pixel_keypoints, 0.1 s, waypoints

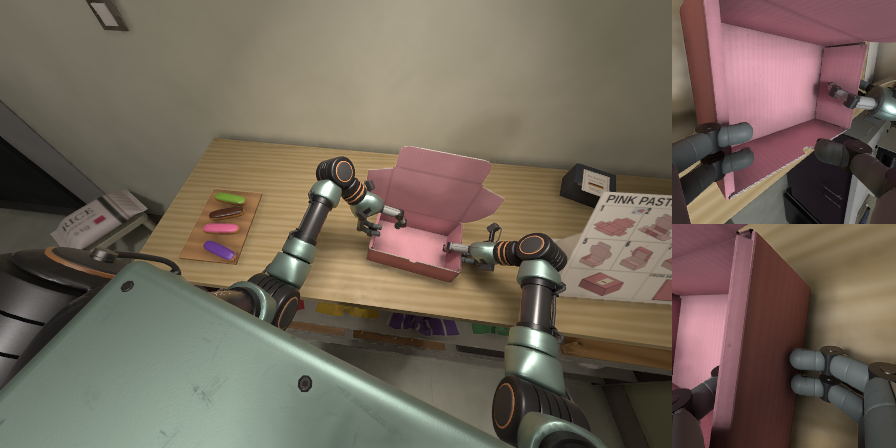R 348 86 762, -40 9 91, 87 34 35, 18, tips 0 -22 130, 12 13 129, -12 13 129. L 149 17 709, 64 58 50, 71 -19 -68, 47, tips 0 33 129, 12 -32 131, -12 -32 131. Base. Camera 697, 0 -57 -82

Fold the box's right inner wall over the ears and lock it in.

R650549510611541514616543506t500513493i500492496m500491496 L525475525563509511540518525i500490502m500481505 B500500501
